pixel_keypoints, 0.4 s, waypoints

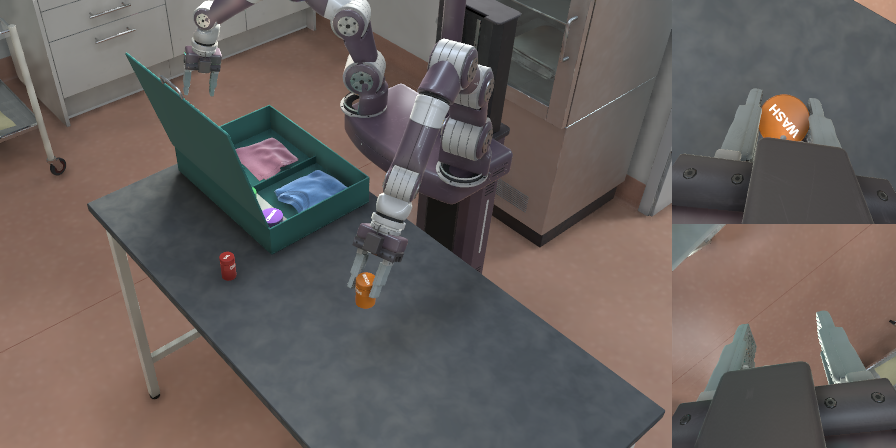R -384 -377 2219, -21 77 61, -95 0 -32, 60. L 58 129 1618, -33 93 14, -84 -36 41, 41. Base. Camera 1317, 0 -75 -66

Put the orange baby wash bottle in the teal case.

R368241500 L514445554482508559497526558 B500500500
